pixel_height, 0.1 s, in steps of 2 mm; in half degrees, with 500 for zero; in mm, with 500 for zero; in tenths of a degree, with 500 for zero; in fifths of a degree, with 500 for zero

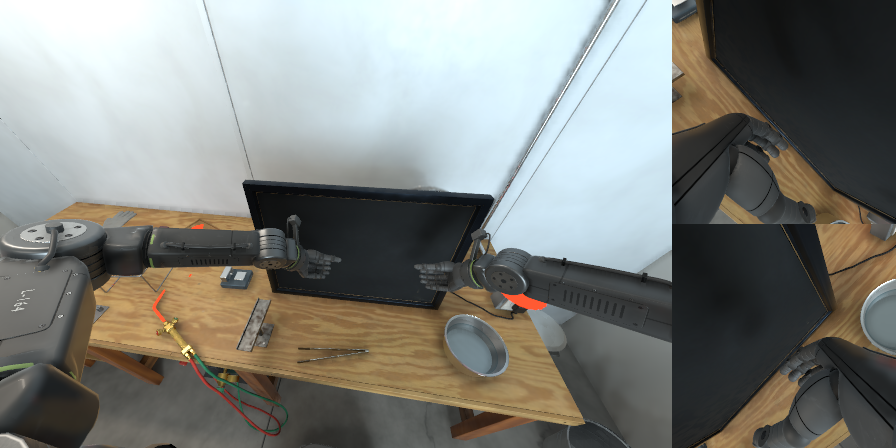R 228 486 365, -87 36 34, 47 82 34, 60, tips 12 3 104, 18 75 105, 4 75 105, -10 76 102, -23 78 91. L -13 487 392, 92 36 13, 38 -82 -43, 60, tips 13 -3 104, 18 -75 105, 4 -76 105, -11 -76 102, -23 -74 92. Base. Head 9 41. Camera 1605, 0 66 75, 100 0 0

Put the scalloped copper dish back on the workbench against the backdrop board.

R420273553496508511501t500499500i500500500m500500500r500500500l500500500 L333265553494492490500t500500500i500500500r500500500l499498499 E499500
